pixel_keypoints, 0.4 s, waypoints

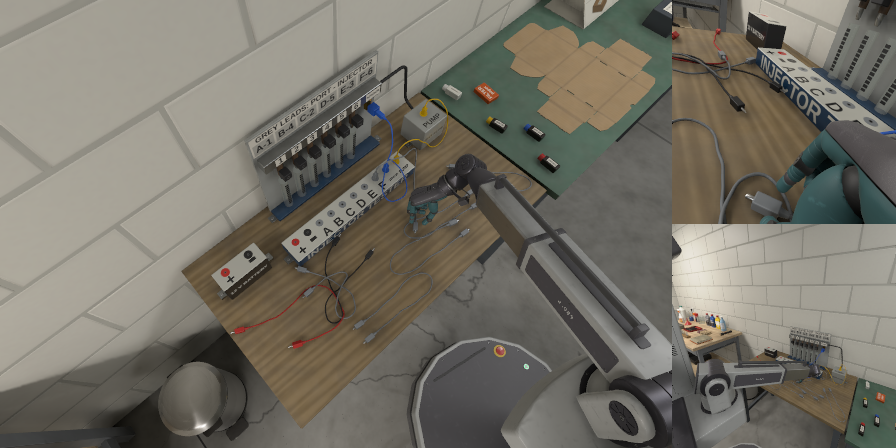R 257 -11 1258, -5 74 67, -99 -12 6, 10, tips 15 27 122, 15 68 123, 7 37 87, -9 31 79, -18 32 70. Base. Camera 1949, -2 -43 -90

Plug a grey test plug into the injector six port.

R587453511583498510577498510t500500500i500500500m500500500r500500498l500500500 B500500500
